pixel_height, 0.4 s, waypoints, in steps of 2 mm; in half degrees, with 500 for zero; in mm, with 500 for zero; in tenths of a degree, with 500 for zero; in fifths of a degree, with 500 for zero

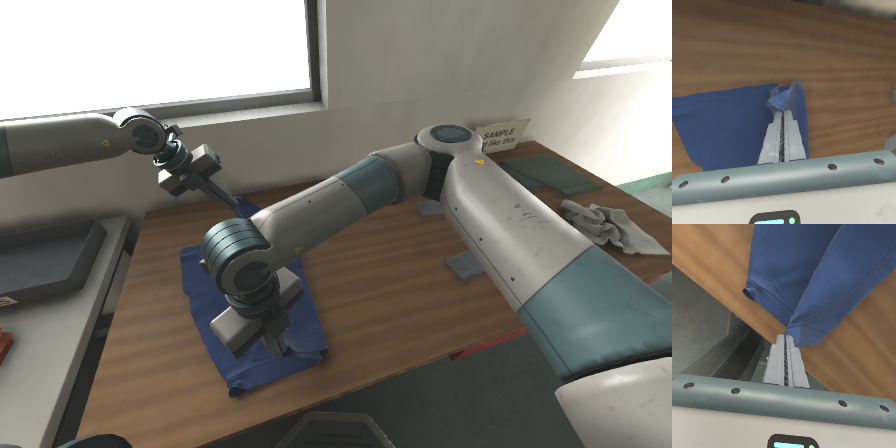R -108 496 155, 2 100 -8, 64 5 77, 2. L -283 454 512, 33 91 24, 85 -39 34, 3. Base. Head 2 46. Camera 1440, 0 72 69, 100 0 0

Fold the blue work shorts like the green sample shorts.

R261358457489464501498 L217218472498500492497 E501500
